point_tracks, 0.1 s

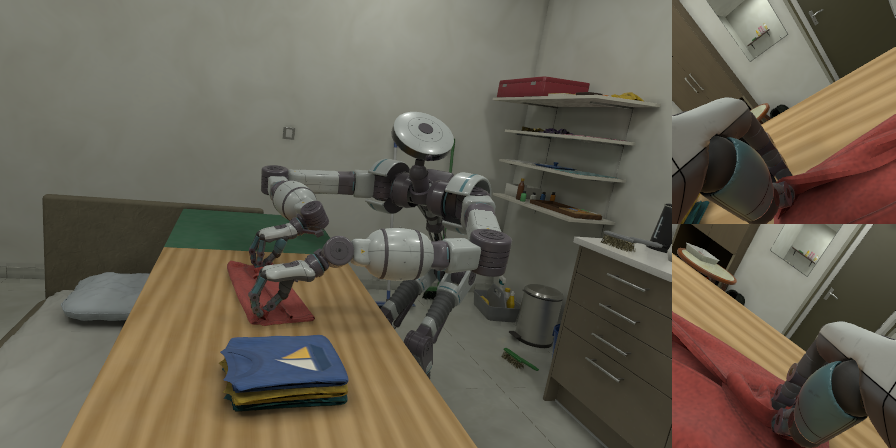R -255 137 1549, -43 90 8, -82 -35 -44, 0, tips 20 47 154, 31 63 155, 5 61 154. L -196 227 1228, -44 90 7, 82 36 43, 0, tips 20 -51 151, 25 -71 154, 5 -65 153. Base. Camera 551, 11 -97 -22
0: (273.7, 231.7, 1.540)
1: (261.5, 264.8, 1.553)
2: (256.1, 263.0, 1.545)
3: (0.020, 0.047, 0.154)
4: (0.031, 0.063, 0.155)
5: (0.005, 0.061, 0.154)
10: (280.5, 268.2, 1.219)
11: (264.5, 309.4, 1.232)
12: (257.7, 307.3, 1.224)
13: (0.020, -0.051, 0.151)
14: (0.025, -0.071, 0.154)
15: (0.005, -0.065, 0.153)
base: (0.000, 0.000, 0.000)

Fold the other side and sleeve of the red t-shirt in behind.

0: (273.4, 231.3, 1.539)
1: (261.8, 264.7, 1.554)
2: (256.4, 262.9, 1.545)
3: (0.026, 0.081, 0.139)
4: (0.028, 0.041, 0.145)
5: (0.007, 0.052, 0.149)
10: (280.2, 267.9, 1.219)
11: (265.0, 309.4, 1.233)
12: (258.2, 307.3, 1.224)
13: (0.025, -0.077, 0.140)
14: (0.028, -0.050, 0.145)
15: (0.006, -0.060, 0.149)
